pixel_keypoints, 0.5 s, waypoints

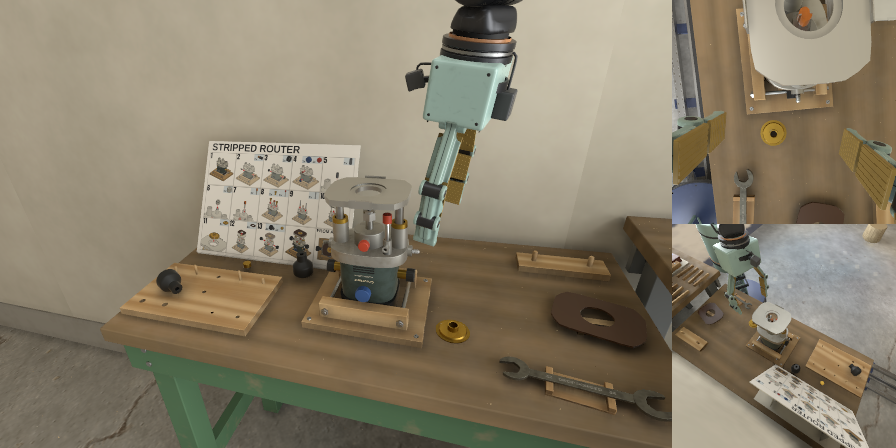R 171 -18 631, -4 83 55, 49 -47 73, 134. Base. Camera 1276, -6 -89 -45

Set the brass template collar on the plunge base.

R619502601601617608620567548 B500500500
